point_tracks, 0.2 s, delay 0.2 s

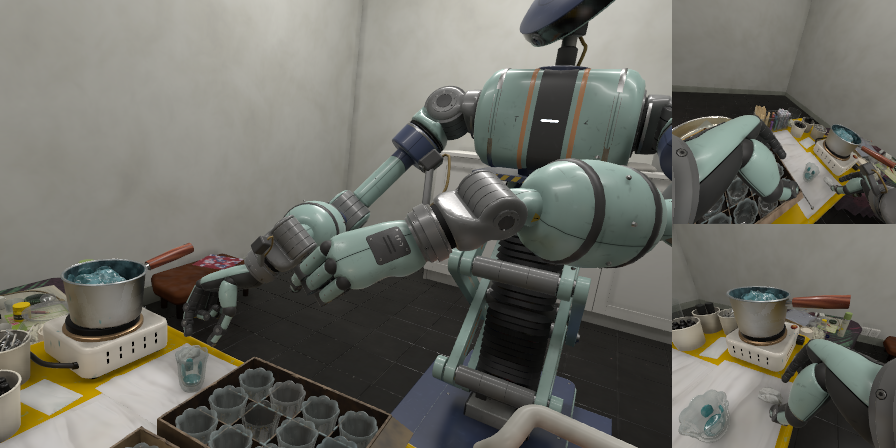R -226 183 716, -29 93 -22, -88 -17 44, 22, tips 15 21 124, 15 73 125, 6 44 74, -10 40 66. L -25 70 524, -55 48 68, 74 -9 66, 23, tips 15 -20 124, 15 -73 125, 6 -44 74, -10 -40 66. Camera 896, 8 -97 -22
0: (225.1, 264.2, 0.743)
1: (209.6, 335.9, 0.706)
2: (190.8, 328.7, 0.725)
3: (0.015, 0.021, 0.124)
4: (0.015, 0.073, 0.125)
5: (0.006, 0.044, 0.074)
6: (-0.010, 0.040, 0.066)
10: (374.0, 234.1, 0.443)
11: (327.6, 276.7, 0.539)
12: (300.6, 283.0, 0.510)
13: (0.015, -0.020, 0.124)
14: (0.015, -0.073, 0.125)
15: (0.006, -0.044, 0.074)
16: (-0.010, -0.040, 0.066)

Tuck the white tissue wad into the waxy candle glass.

0: (222.0, 273.3, 0.741)
1: (205.5, 345.3, 0.706)
2: (188.4, 338.5, 0.723)
3: (0.015, 0.025, 0.124)
4: (0.016, 0.070, 0.125)
5: (0.006, 0.044, 0.075)
6: (-0.010, 0.040, 0.067)
10: (373.9, 234.1, 0.443)
11: (327.6, 276.7, 0.539)
12: (300.4, 283.0, 0.510)
15: (0.006, -0.044, 0.075)
16: (-0.010, -0.040, 0.065)
